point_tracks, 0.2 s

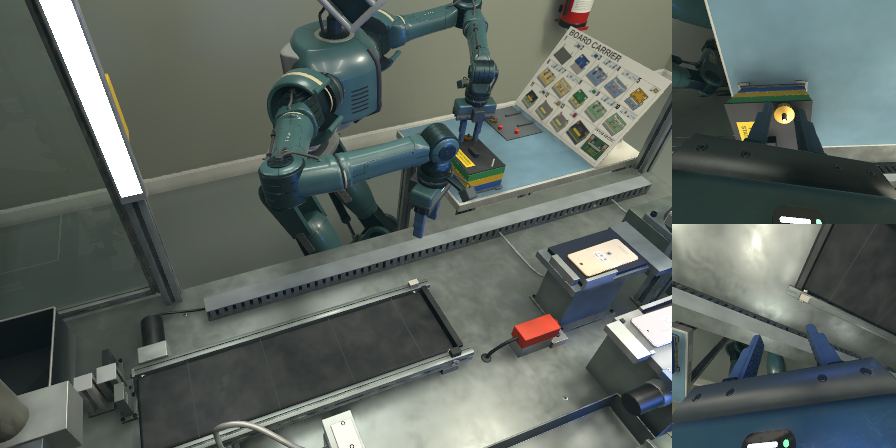R 197 -3 1061, 0 72 69, -55 58 -60, 60. L 399 -262 1454, 1 72 69, 100 -6 5, 32. Base. Camera 894, -1 -72 -69
0: (431.9, 178.8, 0.979)
1: (432.2, 211.5, 1.086)
2: (416.4, 232.5, 1.037)
10: (474.9, 100.2, 1.371)
11: (475.8, 135.5, 1.456)
12: (458.9, 136.4, 1.453)
base: (0.000, 0.000, 0.000)

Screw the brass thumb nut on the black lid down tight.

0: (431.9, 178.7, 0.978)
1: (432.3, 211.3, 1.085)
2: (416.5, 232.4, 1.037)
10: (474.9, 100.2, 1.371)
11: (473.5, 133.2, 1.464)
12: (461.1, 138.6, 1.444)
